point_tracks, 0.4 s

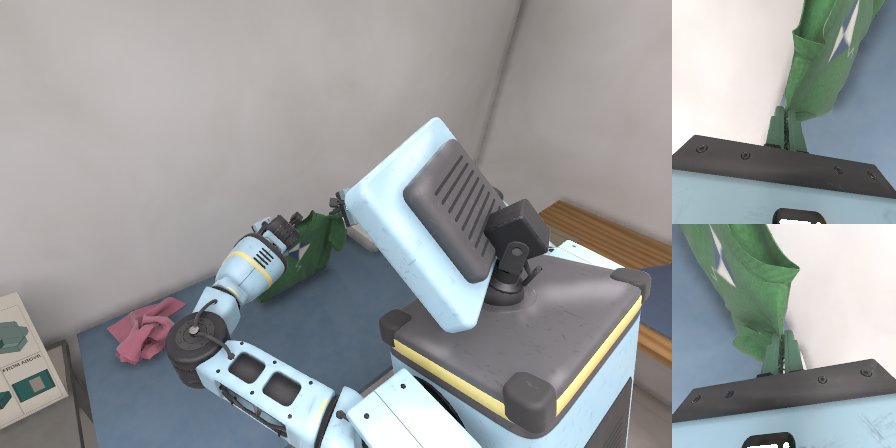R -7 -29 1128, -53 23 81, -32 -95 6, 4. L -210 58 996, -38 16 91, 46 89 4, 3. Base. Camera 911, 2 -82 -57
0: (354.3, 203.8, 1.030)
1: (334.1, 217.6, 1.127)
2: (331.8, 210.6, 1.129)
10: (271.1, 238.2, 0.887)
11: (264.0, 246.8, 0.997)
12: (260.3, 239.8, 0.996)
base: (0.000, 0.000, 0.000)

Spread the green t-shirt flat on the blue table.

0: (364.5, 221.5, 1.020)
1: (344.6, 236.8, 1.115)
2: (341.7, 229.2, 1.119)
10: (281.2, 259.9, 0.877)
11: (274.9, 269.4, 0.985)
12: (270.6, 261.7, 0.986)
